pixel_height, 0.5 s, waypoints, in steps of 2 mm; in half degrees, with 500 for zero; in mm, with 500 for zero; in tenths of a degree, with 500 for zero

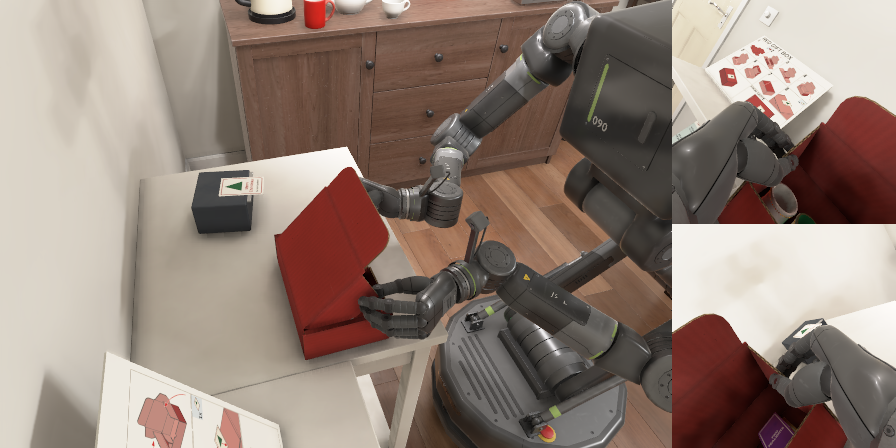R -11 558 633, -80 13 -59, -60 -22 76, 0, tips 22 41 122, 20 54 124, 8 54 126, -12 47 119, -28 52 109. L 49 554 426, -99 11 8, 10 22 97, 0, tips 18 -36 124, 21 -52 126, 5 -49 125, -12 -46 120, -27 -49 109. Base. Camera 1444, 0 68 73, 100 0 0

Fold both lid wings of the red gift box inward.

R329213443500499500500t495528485i499488494m497482489r500500500 L366302443500501498519t498507501i500486500m500487501r500488501l499486500 B500500500
